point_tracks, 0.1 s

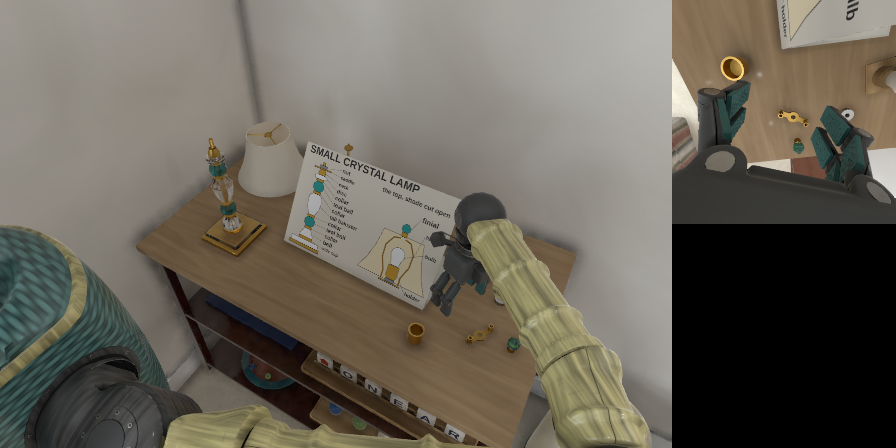R 260 149 995, 2 70 71, 84 -40 37, 86. Base. Camera 943, -3 -70 -71
0: (467.7, 256.3, 0.910)
1: (438.5, 304.8, 0.976)
2: (475.7, 282.2, 1.015)
base: (0.000, 0.000, 0.000)

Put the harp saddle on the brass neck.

0: (484.3, 275.1, 0.919)
1: (453.4, 320.8, 0.987)
2: (491.6, 299.6, 1.022)
